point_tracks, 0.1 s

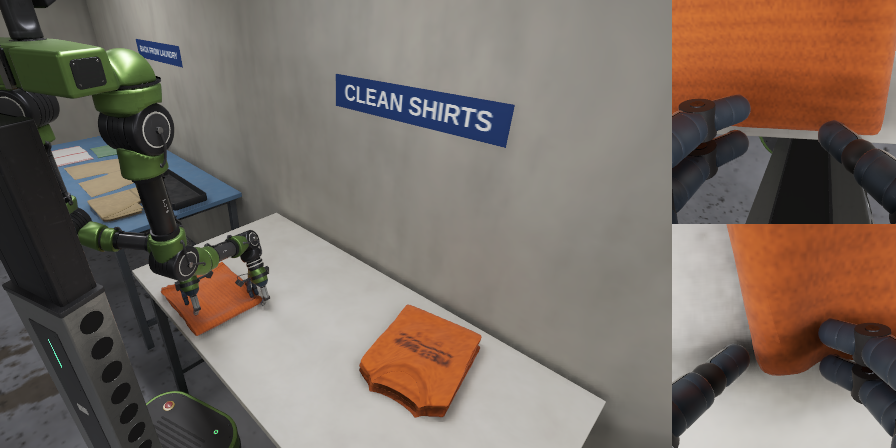R -294 279 1524, -9 81 58, -68 -48 56, 40, tips 0 -29 146, 12 28 146, -12 28 146. L -496 284 1391, -10 79 61, 57 54 -61, 39, tips 0 29 145, 12 -28 147, -12 -28 147. Base. Camera 1017, -1 -87 -50
0: (256.7, 273.2, 1.454)
1: (262.0, 301.1, 1.507)
2: (253.0, 291.9, 1.540)
3: (0.000, -0.029, 0.146)
4: (0.012, 0.028, 0.146)
5: (-0.012, 0.028, 0.146)
10: (187.5, 280.6, 1.317)
11: (195.0, 310.6, 1.372)
12: (188.9, 299.1, 1.409)
13: (0.000, 0.029, 0.145)
14: (0.012, -0.028, 0.147)
15: (-0.012, -0.028, 0.147)
base: (0.000, 0.000, 0.000)

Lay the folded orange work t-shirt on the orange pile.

0: (256.6, 273.4, 1.454)
1: (262.0, 301.4, 1.507)
2: (252.9, 292.1, 1.541)
4: (0.012, 0.028, 0.147)
5: (-0.012, 0.028, 0.147)
10: (191.6, 287.9, 1.299)
11: (199.6, 318.4, 1.352)
12: (191.9, 307.3, 1.387)
13: (0.000, 0.029, 0.146)
